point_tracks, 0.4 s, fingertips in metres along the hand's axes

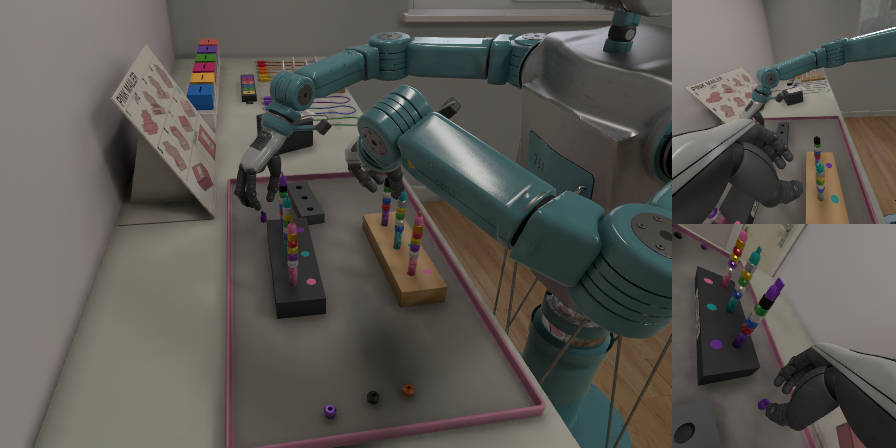R -148 -49 983, -2 84 54, -68 38 -63, 24, tips 15 28 124, 24 66 125, 6 66 125. L 77 -59 772, 35 56 75, 67 42 -62, 28, tips 15 -26 124, 24 -68 125, 6 -68 125. Base. Camera 547, 3 -84 -54
0: (257.5, 142.8, 0.919)
1: (269.5, 194.7, 0.997)
2: (252.8, 202.3, 0.970)
3 thumb: (0.015, 0.028, 0.124)
4 index: (0.024, 0.066, 0.125)
5 middle: (0.006, 0.066, 0.125)
10: (360.2, 132.7, 0.681)
11: (395.1, 191.4, 0.757)
12: (373.1, 180.2, 0.786)
13 thumb: (0.015, -0.026, 0.124)
14 index: (0.024, -0.068, 0.125)
15 middle: (0.006, -0.068, 0.125)
base: (0.000, 0.000, 0.000)

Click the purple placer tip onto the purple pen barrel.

0: (258.0, 145.9, 0.922)
1: (270.1, 197.4, 1.000)
2: (253.2, 205.1, 0.973)
5 middle: (0.006, 0.067, 0.125)
10: (360.4, 132.8, 0.681)
11: (395.3, 191.5, 0.757)
12: (373.2, 180.3, 0.786)
14 index: (0.024, -0.069, 0.125)
15 middle: (0.006, -0.068, 0.126)
